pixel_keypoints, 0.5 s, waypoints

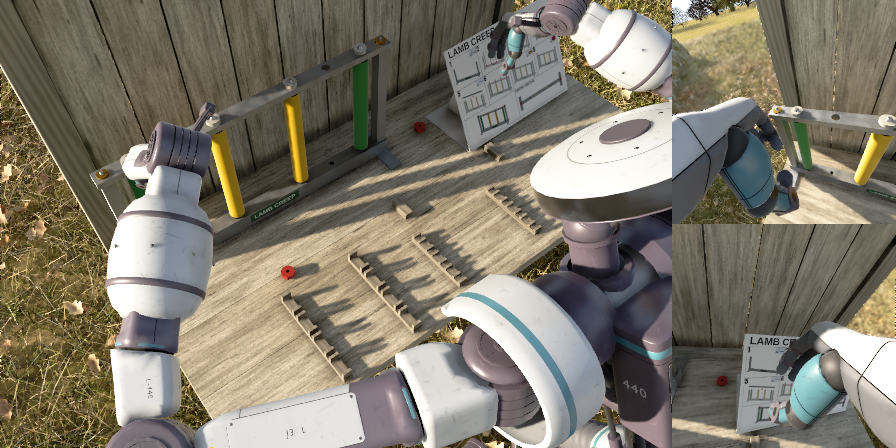R 416 -413 1576, -17 62 77, -14 -79 60, 44, tips 21 26 153, 34 90 154, 9 90 154. L -312 -75 1192, 14 34 93, 95 21 -23, 20, tips 24 -30 133, 25 -86 135, 9 -54 93. Base. Camera 1326, -4 -60 -80

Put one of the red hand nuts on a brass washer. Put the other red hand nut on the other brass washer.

R682193499667268498659241501t500500500i500500500m500500500 L351436471393469472373455478t500500500i499500500m500500499 B500500500
